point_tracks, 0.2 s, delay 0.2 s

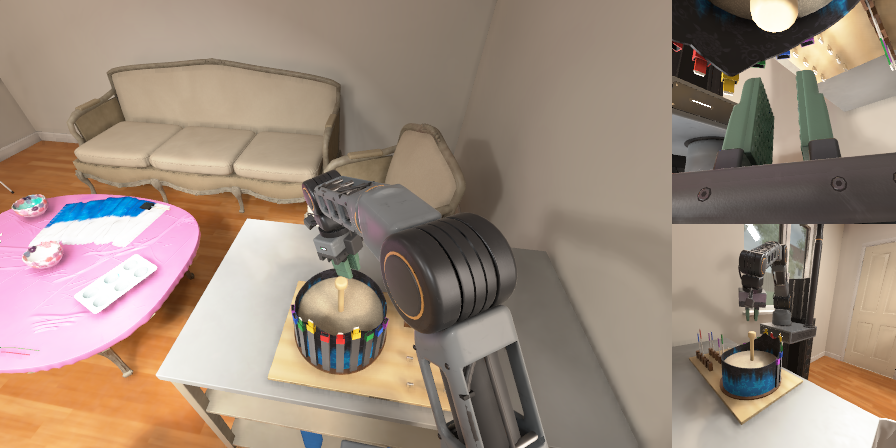R 27 97 686, 25 84 48, 61 -52 60, 20. Base. Camera 1574, 0 -75 -66
0: (333.1, 221.0, 0.629)
1: (341.6, 272.2, 0.674)
2: (352.1, 261.3, 0.698)
base: (0.000, 0.000, 0.000)

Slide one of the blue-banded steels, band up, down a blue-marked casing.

0: (375.0, 220.2, 0.655)
1: (383.2, 268.1, 0.703)
2: (389.5, 256.6, 0.729)
